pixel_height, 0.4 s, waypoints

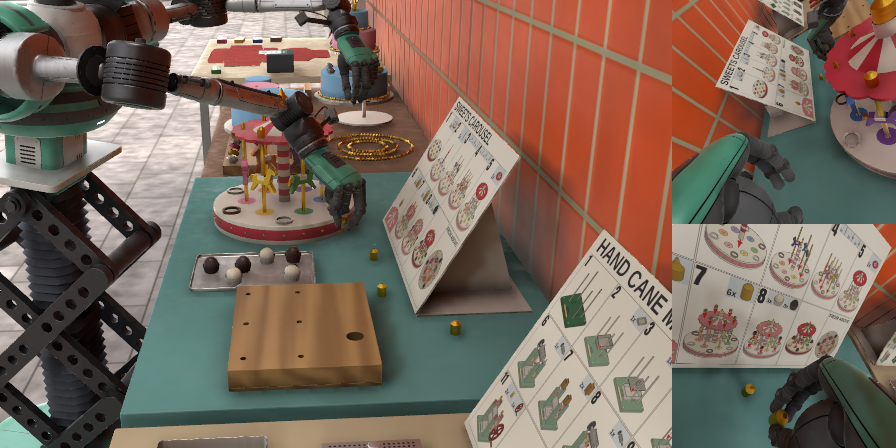R 14 527 1359, 1 100 0, 83 -1 -56, 7, tips 14 34 124, 24 57 125, 6 56 125, -10 41 57, -21 40 52. L 36 390 1795, -1 100 0, -48 0 88, 25, tips 15 -27 124, 24 -67 125, 6 -67 125, -10 -40 66, -21 -39 60. Base. Camera 573, 0 37 93, 100 1 0

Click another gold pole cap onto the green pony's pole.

R326171123500468501493t502512497i498494498m500496498r500501499l500500500 L352095183t500500500i500500500m500500500r500500500l500500500
